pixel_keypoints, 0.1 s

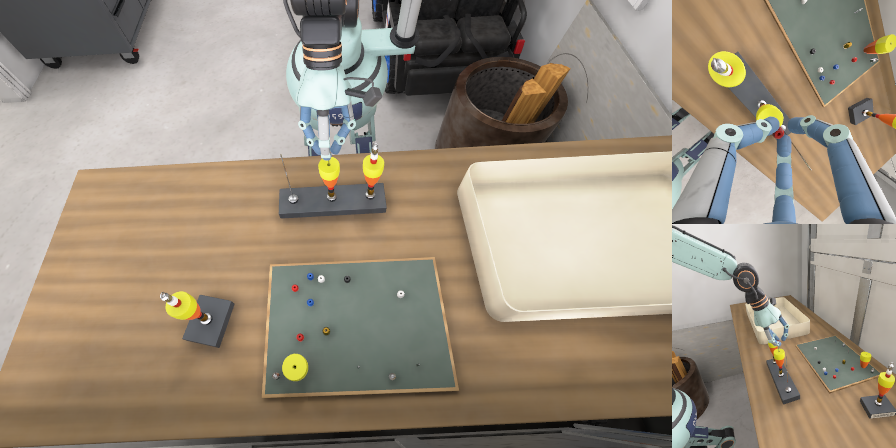R -16 -139 617, 3 74 68, -89 33 -33, 14, tips 0 -15 147, 12 7 145, -14 8 146. Base. Camera 689, -4 -46 -89

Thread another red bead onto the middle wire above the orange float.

R488301527497393521484399525t500502499i500500501m501498499 B500500500
